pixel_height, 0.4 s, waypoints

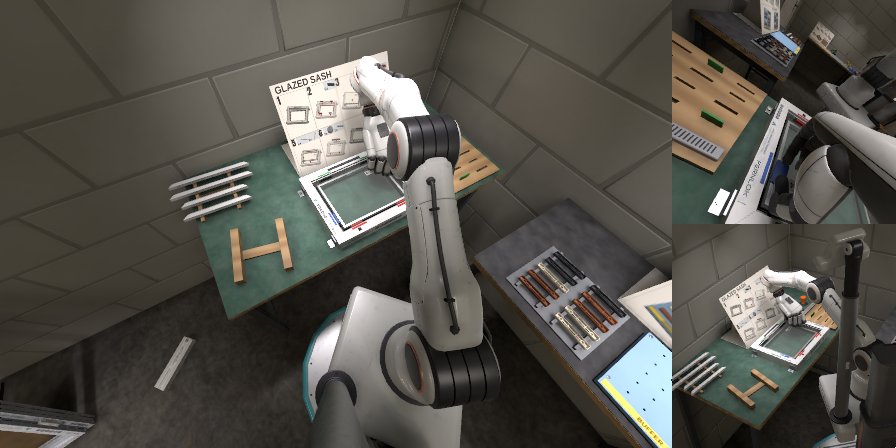R 164 665 594, 0 100 1, 40 1 -91, 7, tips 24 46 155, 25 87 156, 9 62 105, -14 57 94, -30 56 85. Base. Camera 698, 0 87 48, 100 0 0

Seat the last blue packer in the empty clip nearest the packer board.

R381171032500500500501t500500500i499504502m500500500r500500500l500500500 B500500500
